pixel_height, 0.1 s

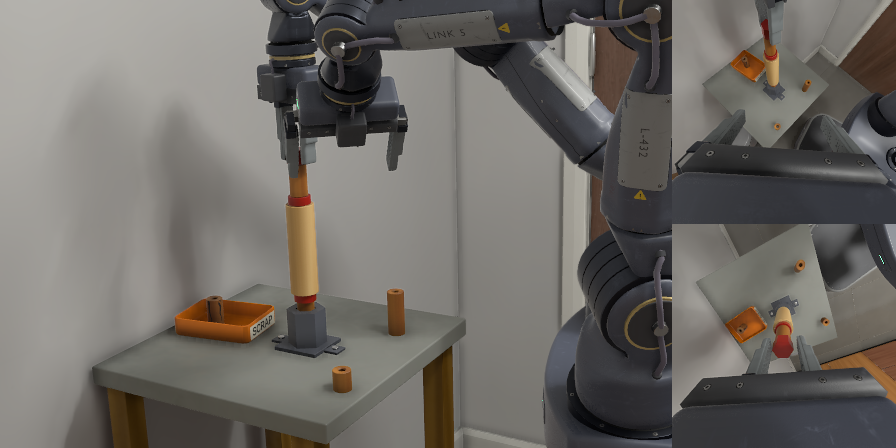R -66 275 1370, 0 100 0, 63 0 -77, 36. L -4 254 1196, -8 79 61, 99 0 13, 110. Base. Camera 563, -1 27 96, 100 5 0

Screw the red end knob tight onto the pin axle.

R297151288500443500500 L342161309 B500500500
